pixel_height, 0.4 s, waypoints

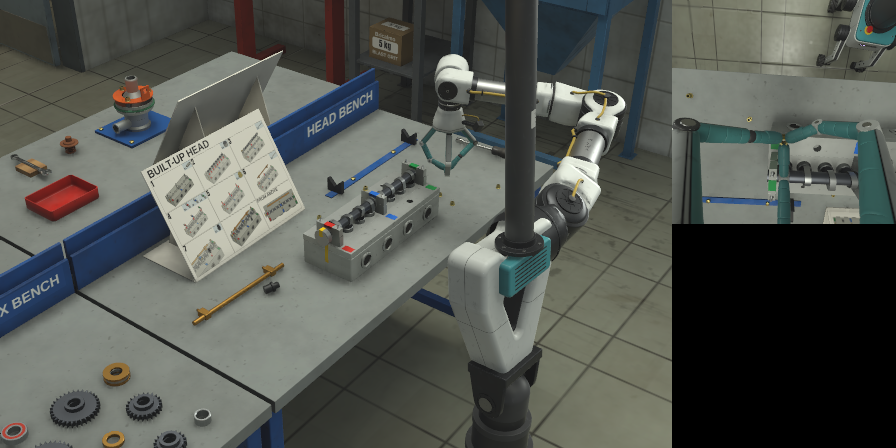R 267 1246 2133, 0 100 -1, -90 0 -43, 5, tips 0 -9 166, 8 4 167, -8 5 167. Base. Camera 1388, -1 54 84, 100 2 0

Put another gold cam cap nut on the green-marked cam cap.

R434171141501379500495t500505497i493496496m507497496 B500500500
